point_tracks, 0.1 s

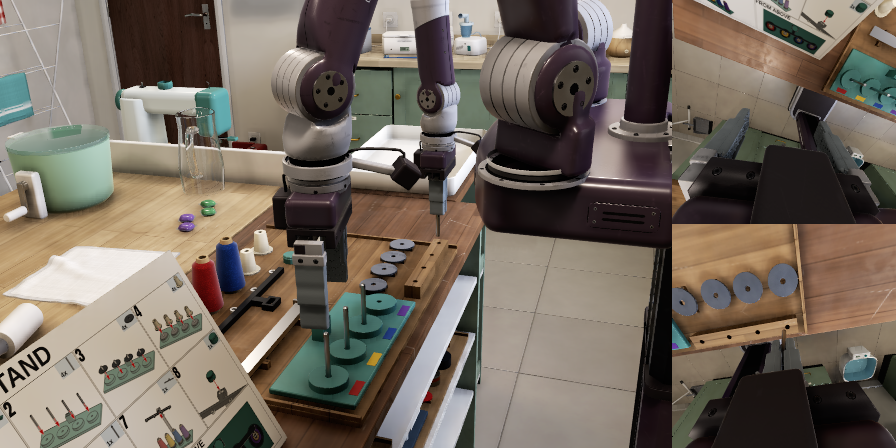R 203 -33 1475, 5 93 37, 36 -36 86, 7. L -11 73 793, 5 92 38, 19 -38 90, 94. Base. Camera 650, -4 -93 -38
0: (437.2, 147.8, 1.431)
1: (435.6, 208.5, 1.464)
2: (438.8, 203.9, 1.487)
10: (318.0, 185.8, 0.748)
11: (334.5, 268.1, 0.845)
12: (312.6, 318.2, 0.742)
base: (0.000, 0.000, 0.000)

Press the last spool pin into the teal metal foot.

0: (431.4, 151.5, 1.406)
1: (430.0, 212.4, 1.443)
2: (432.6, 208.8, 1.460)
10: (317.9, 186.1, 0.747)
11: (334.4, 268.2, 0.845)
12: (312.6, 318.5, 0.742)
